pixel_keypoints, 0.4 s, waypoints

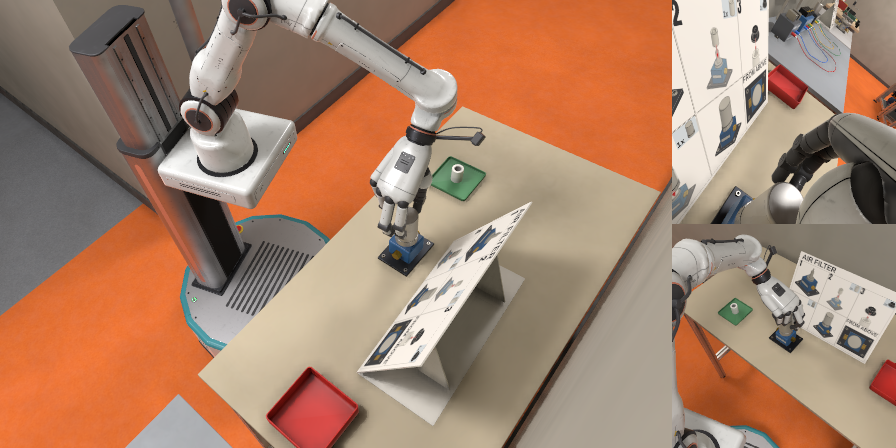R 165 -12 1198, 10 60 79, -61 67 -43, 57, tips 22 27 177, 34 105 178, 8 105 177, -14 61 82, -32 59 74. Base. Camera 1103, -9 -60 -80

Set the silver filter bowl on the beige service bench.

R571441501585490486555493517t499500500i499500500m500501501r500496510l501498510 B500500500
